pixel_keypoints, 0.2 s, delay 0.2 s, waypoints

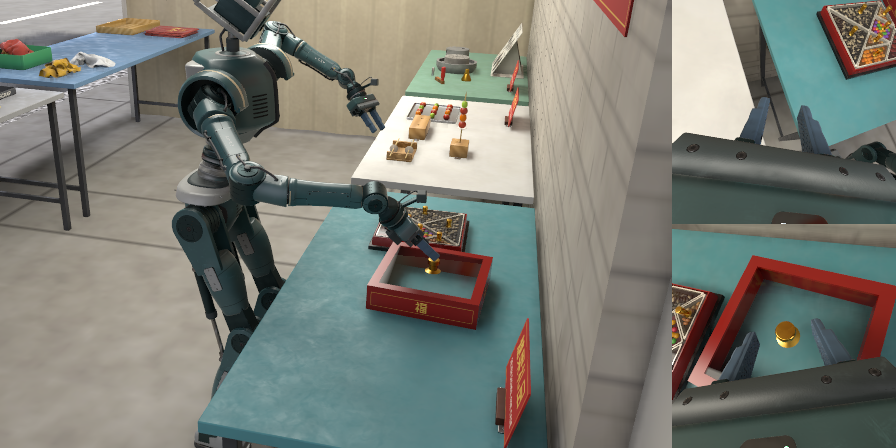R 230 62 1784, 67 59 45, 24 40 -88, 66. L 143 -334 2487, 51 85 -14, -66 29 -70, 36. Base. Camera 903, 3 -91 -41

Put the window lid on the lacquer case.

R564505507588535506600558507 L522313500 B499500500
